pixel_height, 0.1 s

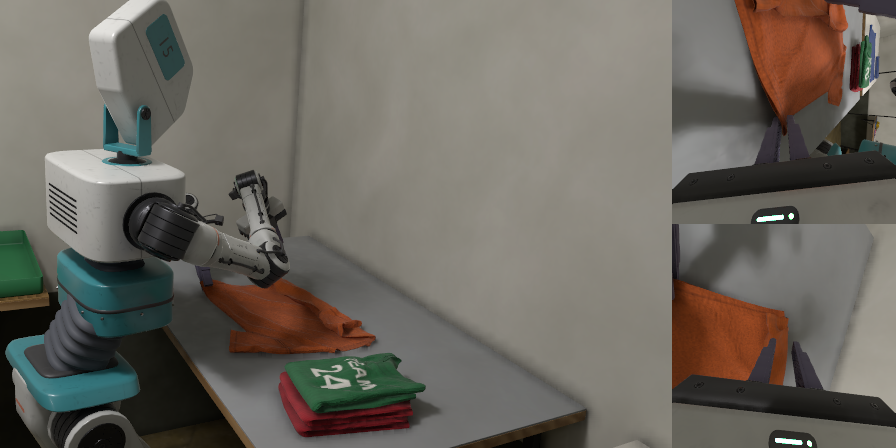R -122 612 1838, 28 86 42, 70 -48 52, 30. L -305 694 1794, 37 67 -64, 32 -74 -59, 13. Base. Camera 725, 2 27 96, 100 -8 0

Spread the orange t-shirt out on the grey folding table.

R281257117497500503503 L204274050505503499510 B500500500
